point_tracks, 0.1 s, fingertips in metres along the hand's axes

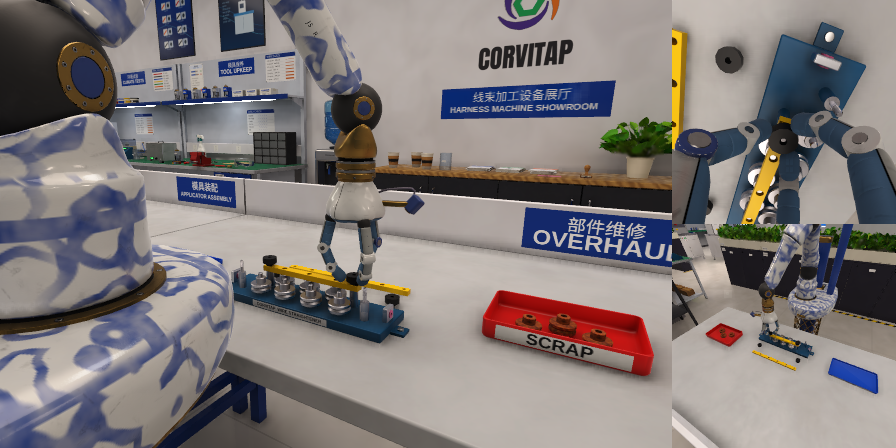R 29 78 637, 0 97 23, -68 17 -71, 24, tips 0 -20 146, 19 4 147, -15 14 146. Base. Camera 1111, 0 -98 -22
0: (354.3, 197.6, 0.609)
1: (362.0, 268.3, 0.653)
2: (344.1, 275.3, 0.621)
3 thumb: (0.000, -0.020, 0.146)
4 index: (0.019, 0.004, 0.147)
5 middle: (-0.015, 0.014, 0.146)
base: (0.000, 0.000, 0.000)

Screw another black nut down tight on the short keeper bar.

0: (354.7, 192.4, 0.608)
1: (362.9, 263.5, 0.653)
2: (343.2, 270.9, 0.618)
3 thumb: (0.000, -0.023, 0.146)
4 index: (0.021, 0.006, 0.146)
5 middle: (-0.016, 0.015, 0.146)
